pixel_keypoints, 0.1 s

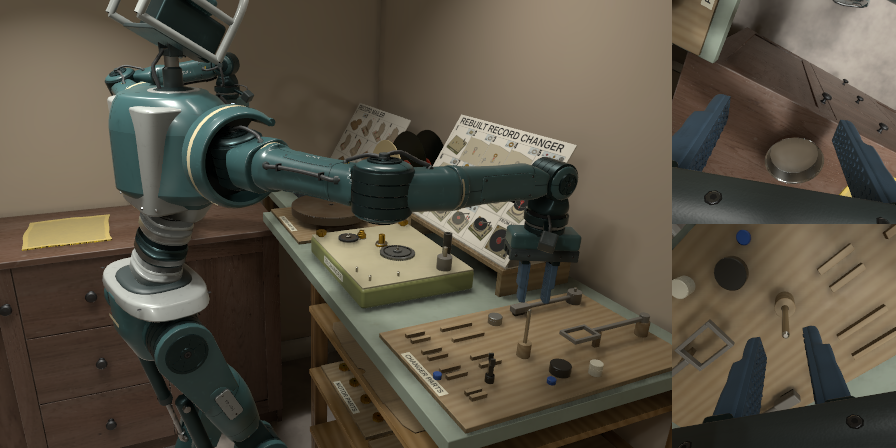R 343 122 968, -2 93 36, -100 -4 5, 30. L -300 -235 1577, -1 94 35, -80 20 -56, 80. Base. Camera 583, 1 -94 -35

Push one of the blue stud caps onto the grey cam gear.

R719552469723650468693648471 L391311500
